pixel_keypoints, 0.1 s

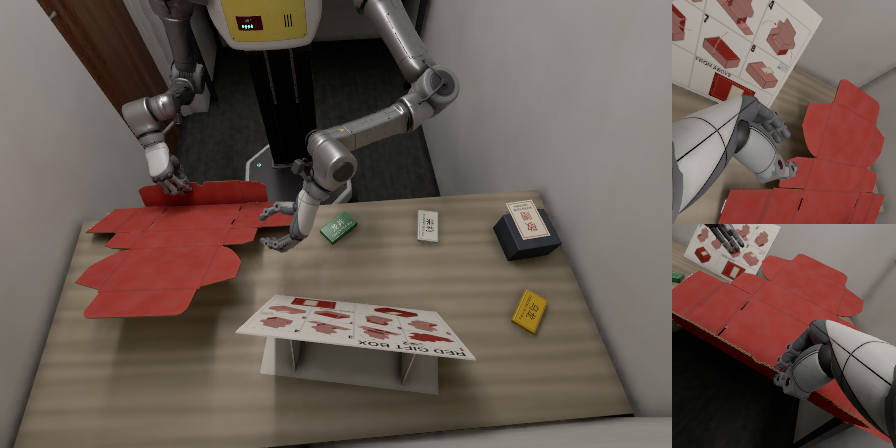R -452 -107 1055, 31 58 76, 11 77 -63, 0, tips 17 40 133, 25 53 134, 7 54 133, -12 51 129. L -167 11 830, -88 18 45, -18 -98 4, 39, tips 14 -23 134, 25 -78 136, 6 -79 135, -12 -80 131. Base. Camera 899, -1 -48 -88

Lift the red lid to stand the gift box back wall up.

R323405503352443503351450503t499539479i494478489m499494498r500497498 L469510544422509516427541524t500499500i500500499m500501500r501501500 B500500500
